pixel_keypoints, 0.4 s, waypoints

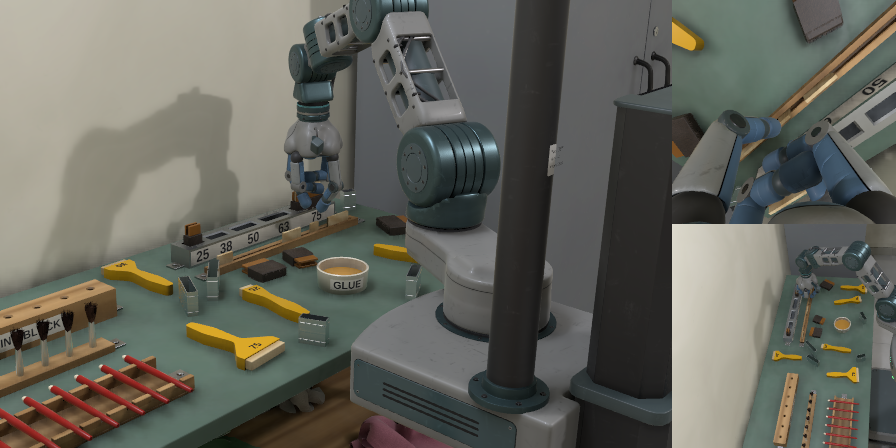R -42 -42 1794, 0 94 35, -77 -22 60, 17, tips 0 -18 157, -15 0 128, 0 18 158, 23 0 97. Base. Camera 615, 2 -95 -33

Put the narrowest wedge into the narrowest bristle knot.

R479400505486496503470489505i497500497m500500500r501500502
